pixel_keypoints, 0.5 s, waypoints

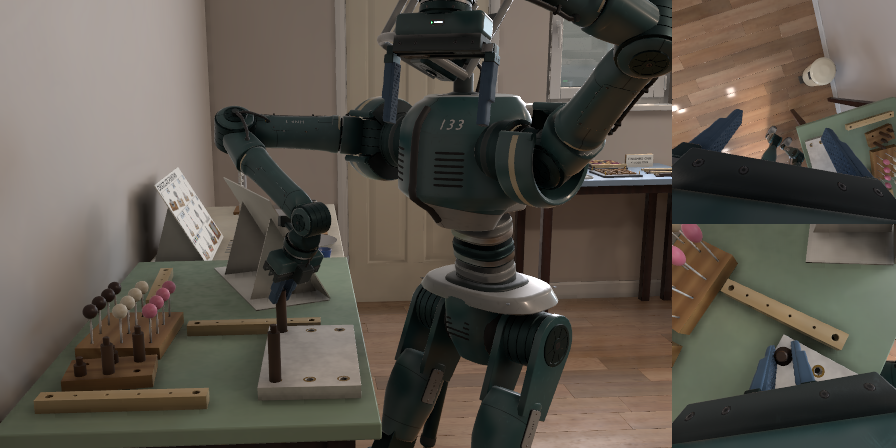R -116 148 1540, -33 75 57, 75 -16 65, 21. L 122 -135 910, -9 100 2, -88 -9 46, 110. Base. Camera 567, -2 -98 -21

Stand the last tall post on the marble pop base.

R461543501433610497453602503 L607190500 B500500500
